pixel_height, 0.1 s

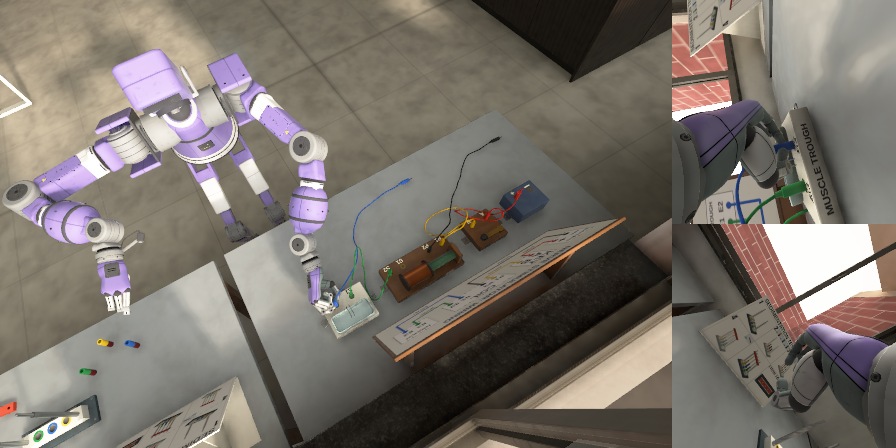R -680 916 244, -13 77 -63, 55 -47 -69, 13, tips 17 27 107, 17 67 108, 6 43 74, -10 40 66. L -123 1116 289, 78 49 -39, 45 0 89, 0, tips 16 -37 105, 18 -58 108, 7 -45 63, -10 -43 56. Base. Camera 1158, -10 88 45, 99 12 0

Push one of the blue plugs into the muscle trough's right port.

R126308243500500500499t500500500i500499500m500500500r500500500 L337304046500500500501t505476482i507527478m500500500r500500500 B500500500
